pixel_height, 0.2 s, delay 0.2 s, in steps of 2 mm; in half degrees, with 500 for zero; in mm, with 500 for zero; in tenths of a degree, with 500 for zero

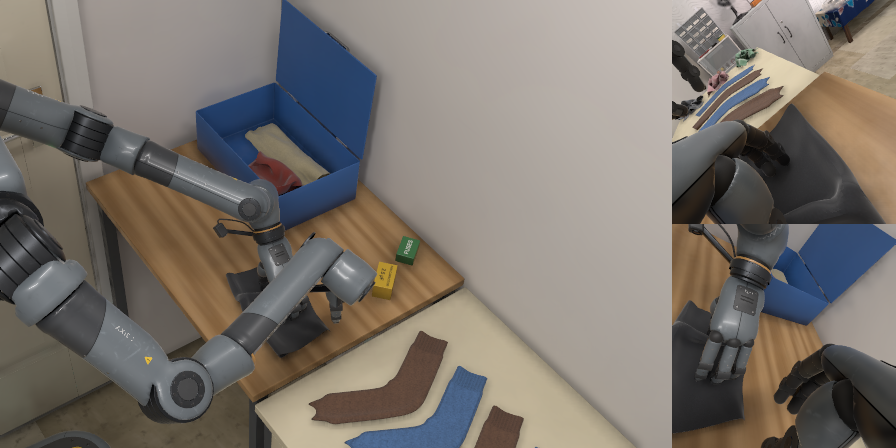R 93 1316 1111, 1 100 -1, 5 1 100, 34, tips 17 21 124, 26 72 125, 6 72 124, -15 72 121. L -25 1425 1205, 0 100 -2, -54 2 84, 74, tips 16 0 123, 28 -91 125, 6 -90 124, -16 -84 121. Base. Camera 2242, 5 70 71, 100 -7 0

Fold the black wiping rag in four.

R336305462500500500501t500500500i500500500m500500500r500499500 L276304407499500500477t501494501i500508500m500507500r500508500 B500500500
